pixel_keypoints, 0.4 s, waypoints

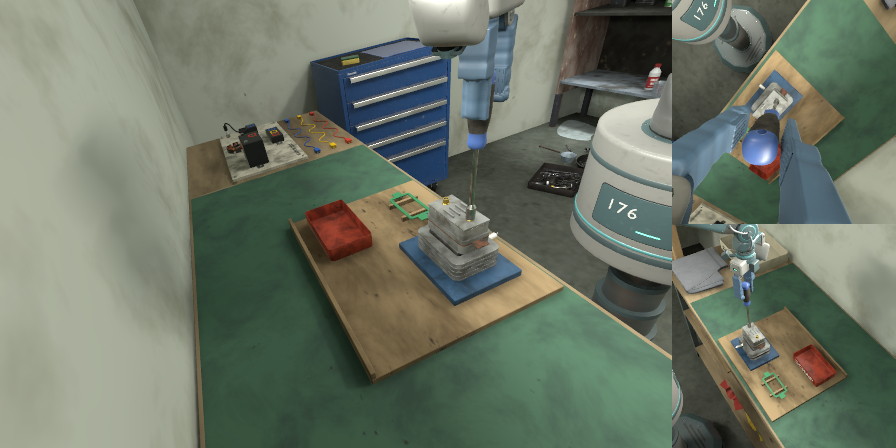R 181 -149 430, 17 80 58, -67 52 -53, 43. Base. Camera 1317, -16 -80 -57

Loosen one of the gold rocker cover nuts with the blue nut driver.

R633162541653318480603327588
